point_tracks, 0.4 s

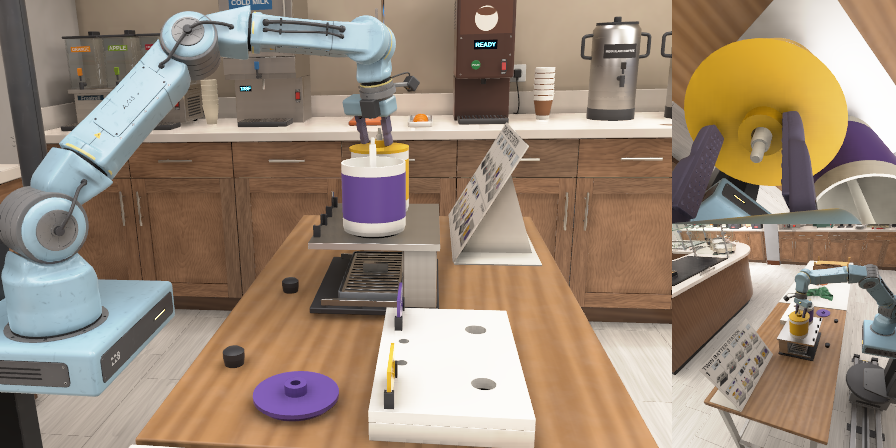R 99 -170 1299, 19 87 45, 78 14 -61, 47. Base. Camera 477, -3 -96 -26
0: (374.7, 79.5, 1.246)
1: (370.9, 136.8, 1.320)
2: (398.8, 138.8, 1.279)
base: (0.000, 0.000, 0.000)

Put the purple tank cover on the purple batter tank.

0: (370.3, 67.0, 1.218)
1: (367.1, 126.3, 1.292)
2: (395.1, 128.1, 1.250)
